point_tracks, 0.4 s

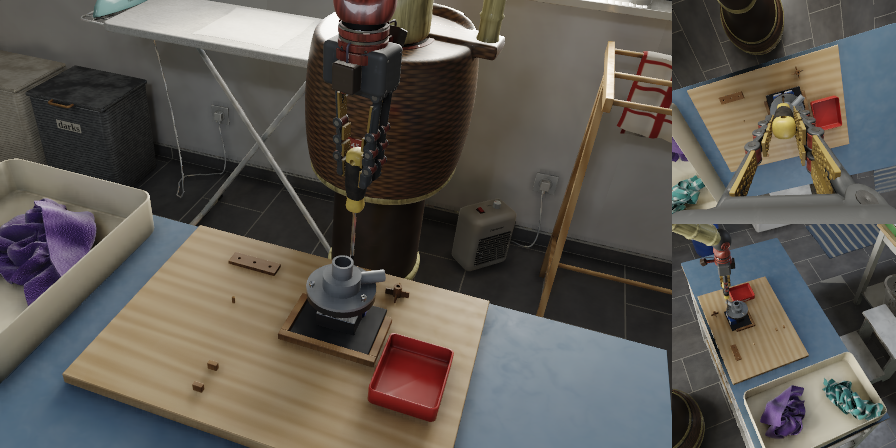R 30 -84 910, -2 81 59, 84 34 -43, 31. Camera 759, 4 -81 -59
0: (359.8, 84.9, 0.839)
1: (340.8, 158.8, 0.921)
2: (371.4, 169.5, 0.899)

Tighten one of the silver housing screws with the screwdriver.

0: (363.8, 86.3, 0.837)
1: (352.2, 165.9, 0.907)
2: (365.1, 163.5, 0.913)
